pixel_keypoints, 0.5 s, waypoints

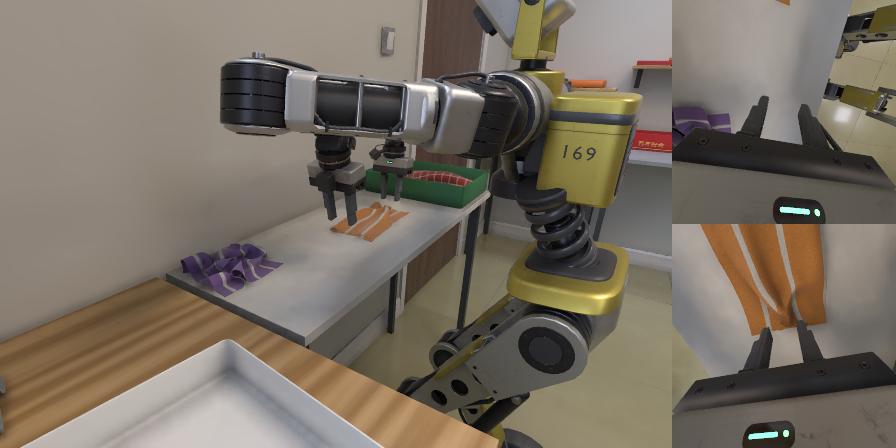R 167 -86 1260, -4 95 29, -82 -20 53, 35. L 13 -16 876, 12 86 50, 80 22 -57, 42. Base. Camera 413, 1 -94 -35

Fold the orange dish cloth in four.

R555397504559458507545454502 L480421393503511400477500405 B500500500
